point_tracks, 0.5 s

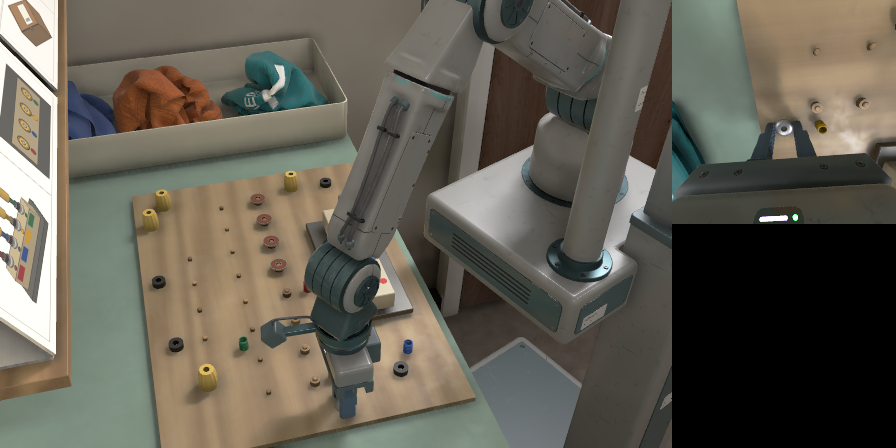R 10 233 1055, 1 77 63, -26 -61 75, 26. Base. Camera 867, 0 -78 -63
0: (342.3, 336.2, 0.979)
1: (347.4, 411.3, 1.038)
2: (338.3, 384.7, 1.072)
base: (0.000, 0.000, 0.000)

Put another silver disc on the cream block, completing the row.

0: (345.6, 302.6, 0.969)
1: (350.0, 378.8, 1.030)
2: (341.8, 356.2, 1.060)
